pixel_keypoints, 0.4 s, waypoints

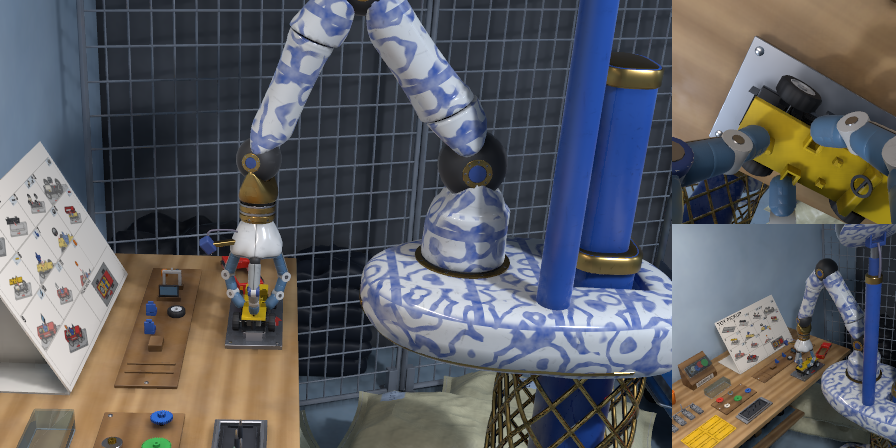R -139 135 1548, -5 96 28, -3 -28 96, 34, tips 0 -19 145, 25 13 146, -24 13 146. Base. Camera 765, 5 -93 -37

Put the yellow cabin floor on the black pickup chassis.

R420521502418628507418615497t500505498i481495492m520494492
